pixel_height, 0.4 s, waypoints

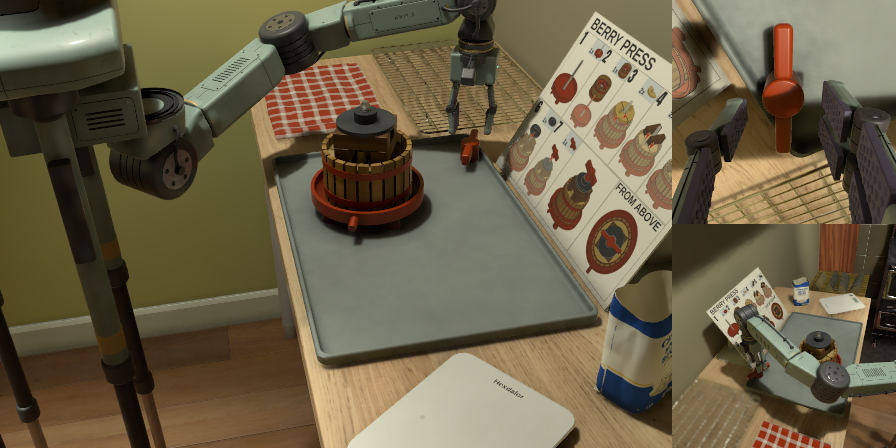R 233 687 1362, 0 100 0, -95 0 31, 53. Base. Camera 772, -2 56 83, 100 4 0

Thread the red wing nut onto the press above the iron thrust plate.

R470141044500500500499 B500500500
